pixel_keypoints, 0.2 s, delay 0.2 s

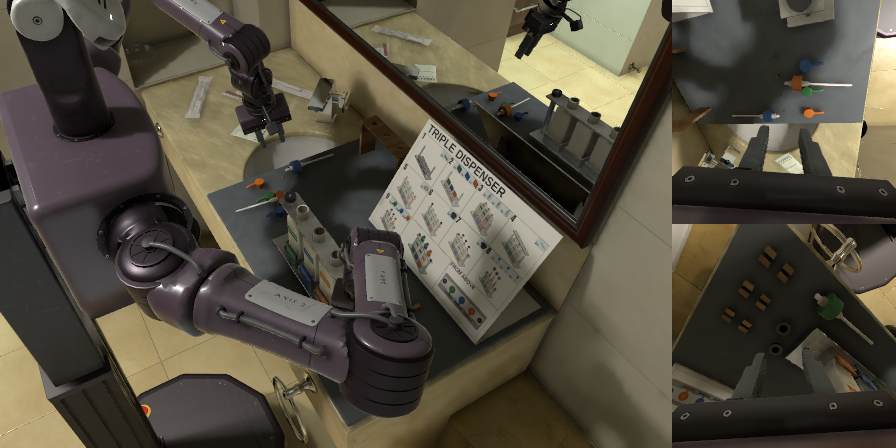R 54 189 1131, 4 52 85, -97 -20 16, 42. L -150 -198 1342, 10 46 88, -94 32 -6, 34. Base. Camera 1080, 1 -68 -73

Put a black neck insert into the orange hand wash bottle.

R524626532540665530510654530 L424321502424375502446363503 B500500500
